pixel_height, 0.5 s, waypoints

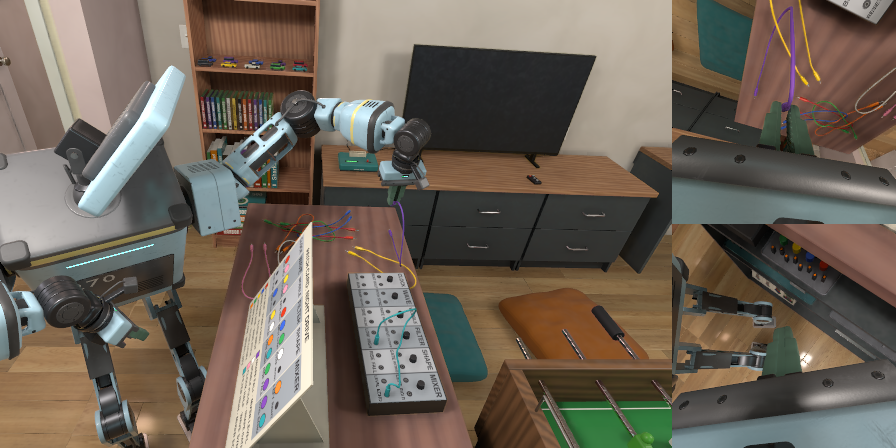R -377 720 612, 33 85 41, 78 1 -63, 0. L 196 559 979, -4 97 24, -98 1 -20, 9. Base. Camera 781, 4 55 83, 100 -7 0

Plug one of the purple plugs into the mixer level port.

R140333061500500500501 L401166338455504492491 B500500500
